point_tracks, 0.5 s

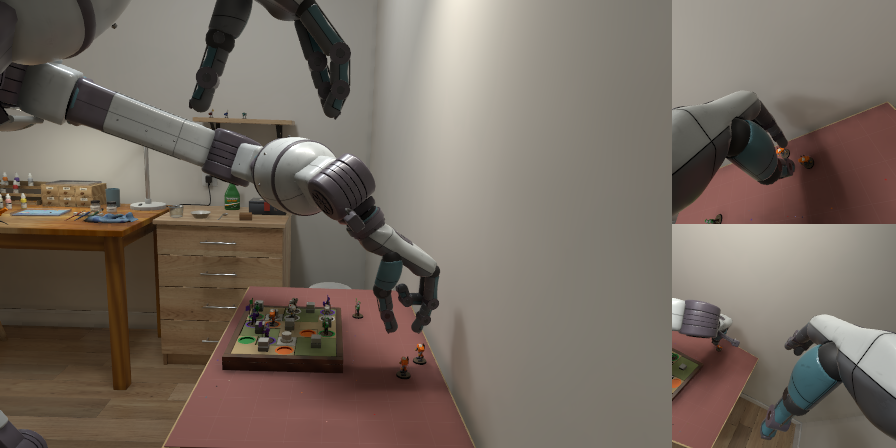R -75 -137 512, -3 98 19, 100 3 1, 119, tips 21 -14 152, 30 130 154, 6 130 155. L 115 164 789, -5 98 19, -98 -2 -18, 10, tips 21 -36 153, 23 -80 155, 9 -54 92. Base. Camera 1181, 3 -98 -19
0: (266.6, -21.1, 0.489)
1: (202.0, 95.5, 0.511)
2: (329.6, 100.1, 0.513)
3: (0.021, -0.014, 0.152)
4: (0.030, 0.130, 0.154)
5: (0.006, 0.130, 0.155)
10: (409.4, 251.5, 0.766)
11: (394.9, 320.8, 0.786)
12: (412.2, 320.4, 0.792)
13: (0.021, -0.036, 0.153)
14: (0.023, -0.080, 0.155)
15: (0.009, -0.054, 0.092)
base: (0.000, 0.000, 0.000)

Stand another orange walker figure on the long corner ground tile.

0: (266.2, -21.4, 0.490)
1: (201.8, 95.1, 0.512)
2: (329.2, 99.6, 0.514)
10: (408.2, 260.7, 0.770)
11: (395.0, 329.6, 0.790)
12: (412.1, 328.9, 0.796)
13: (0.021, -0.037, 0.153)
